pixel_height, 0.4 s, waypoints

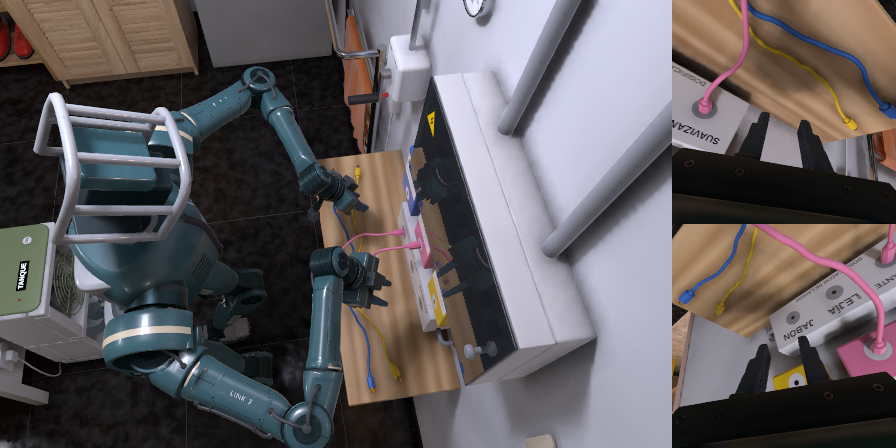R 115 1082 379, 58 81 -1, 20 -14 97, 36. L 71 1185 672, 55 81 18, -48 14 87, 36. Base. Camera 1289, 1 89 45, 100 -1 0

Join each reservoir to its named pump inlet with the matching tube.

R379321165496553505500 L350187099503449506500 B500500500
